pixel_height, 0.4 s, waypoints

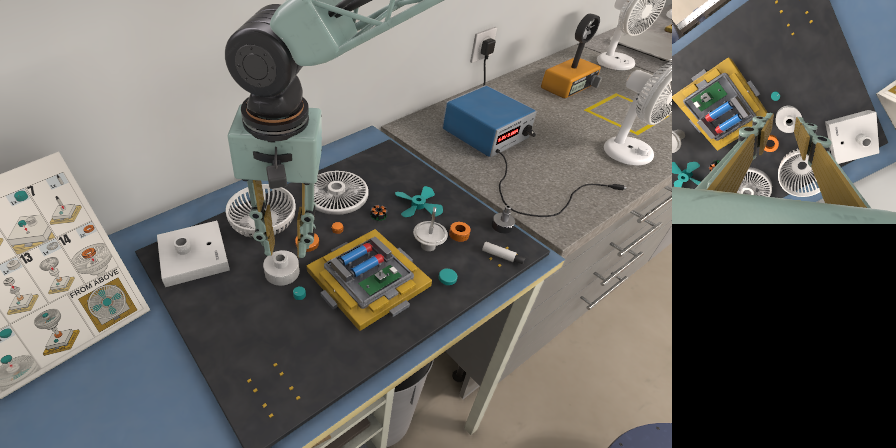R -97 583 568, -4 100 2, -100 -4 7, 44. Camera 689, -1 69 72, 100 2 0

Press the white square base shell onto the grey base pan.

R228232102508437504500
